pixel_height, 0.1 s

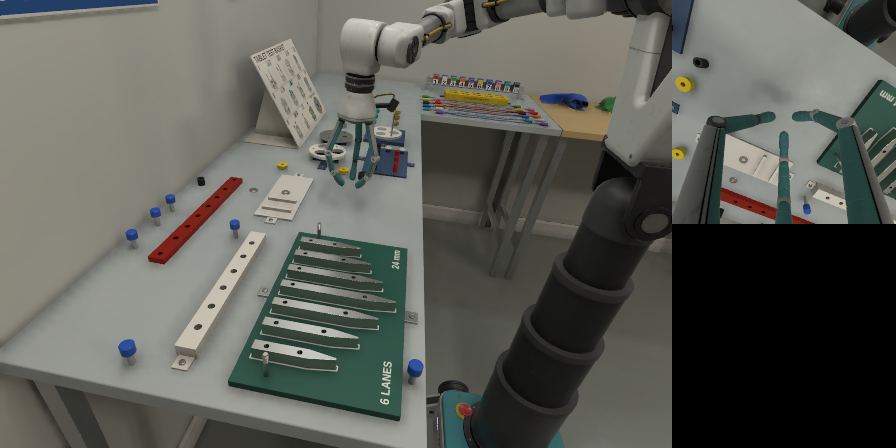R 60 392 807, 0 100 1, -21 1 -98, 30, tips 0 -22 199, 18 11 200, -18 10 200. Base. Camera 473, 4 54 84, 100 -7 0

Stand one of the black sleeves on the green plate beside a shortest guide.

R356167081500500500501t500500500i501500500m499500500
